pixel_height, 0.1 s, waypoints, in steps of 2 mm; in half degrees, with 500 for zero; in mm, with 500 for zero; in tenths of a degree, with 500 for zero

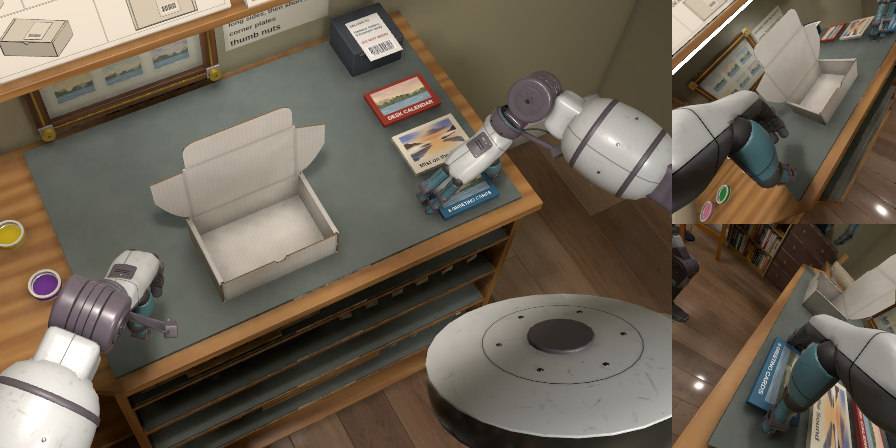R 285 1412 940, -4 99 9, -89 1 -46, 119, tips 22 -16 151, 30 130 153, 6 129 154. L -258 1249 600, 0 100 0, -4 0 -100, 50, tips 21 -23 153, 30 -93 154, 6 -93 155. Base. Camera 2261, 3 85 52, 100 -3 0

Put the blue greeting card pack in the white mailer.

R460189424500500501491t500509503i500495502m500496501 L146308506500500500499t500500500i500500500m500501500 B500500500
